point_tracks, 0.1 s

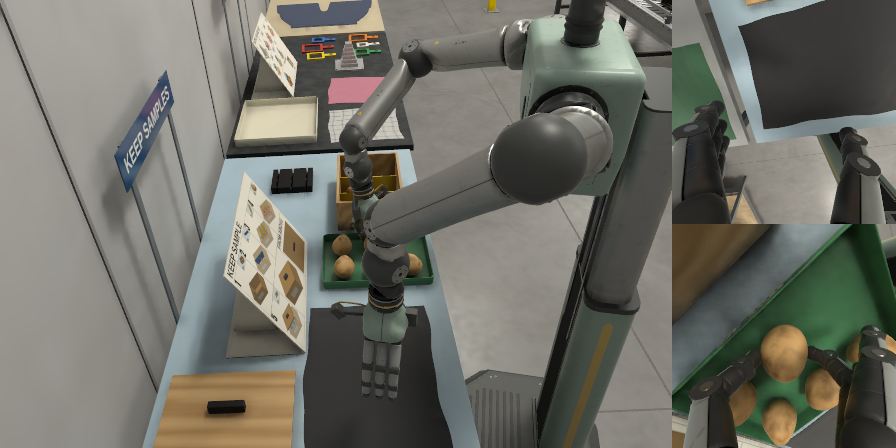R 109 44 1602, 22 84 49, 78 15 -60, 48, tips 0 -34 144, 23 89 140, 0 32 146, -23 88 140. L 93 247 1029, 6 79 60, 23 -60 77, 126, tips 0 76 145, 23 -74 147, 0 -74 147, -23 -74 147. Base. Camera 1052, -5 -80 -60
0: (365.0, 202.4, 1.543)
1: (363.3, 236.4, 1.622)
2: (382.8, 240.3, 1.581)
3: (0.000, -0.034, 0.144)
4: (0.023, 0.089, 0.140)
5: (0.000, 0.032, 0.146)
6: (-0.023, 0.088, 0.140)
10: (385.0, 311.3, 0.956)
11: (391.1, 327.3, 1.085)
12: (378.5, 389.4, 0.973)
13: (0.000, 0.076, 0.145)
14: (0.023, -0.074, 0.147)
15: (0.000, -0.074, 0.147)
16: (-0.023, -0.074, 0.147)
base: (0.000, 0.000, 0.000)

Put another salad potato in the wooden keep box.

0: (364.6, 194.2, 1.527)
1: (364.9, 229.4, 1.602)
2: (380.3, 232.4, 1.570)
3: (0.000, -0.001, 0.133)
4: (0.023, 0.087, 0.141)
5: (0.000, -0.014, 0.125)
6: (-0.023, 0.085, 0.141)
10: (385.1, 311.2, 0.956)
11: (391.2, 327.3, 1.085)
12: (378.5, 389.4, 0.972)
